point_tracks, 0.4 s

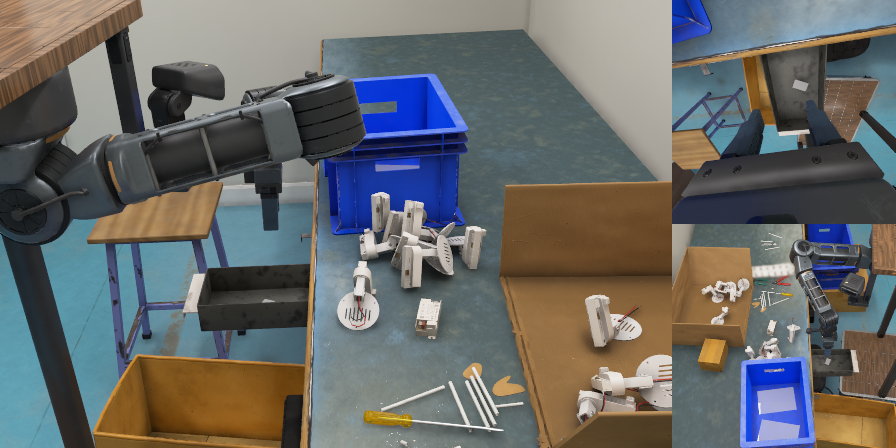R -126 -18 1465, 0 85 52, 5 52 -85, 60. Camera 881, -5 -88 -48
0: (267.2, 158.4, 1.403)
1: (270.8, 203.6, 1.499)
2: (269.9, 224.5, 1.431)

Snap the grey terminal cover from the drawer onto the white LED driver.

0: (262.6, 209.4, 1.430)
1: (276.3, 253.2, 1.520)
2: (259.1, 273.6, 1.455)
